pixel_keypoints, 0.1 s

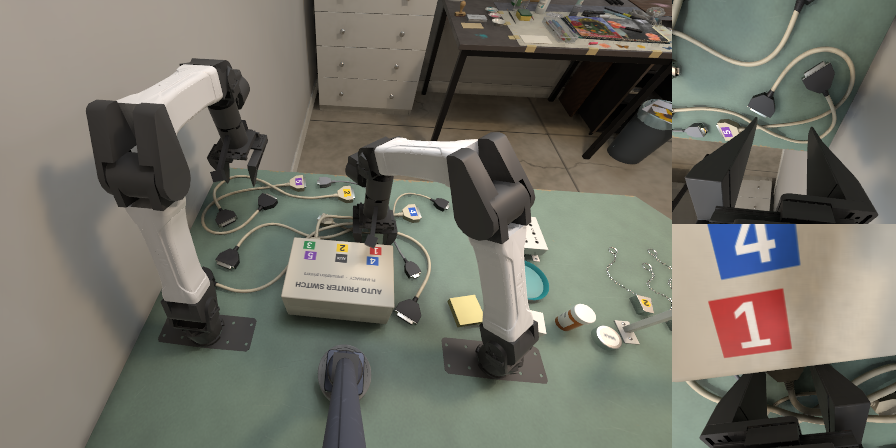R 89 71 709, -3 77 63, -100 -6 2, 53. L -241 -109 718, 0 54 84, -99 -13 8, 66. Camera 636, 0 -59 -81

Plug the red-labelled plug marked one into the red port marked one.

R541484502548543497523540502 L388379500388431500420437500
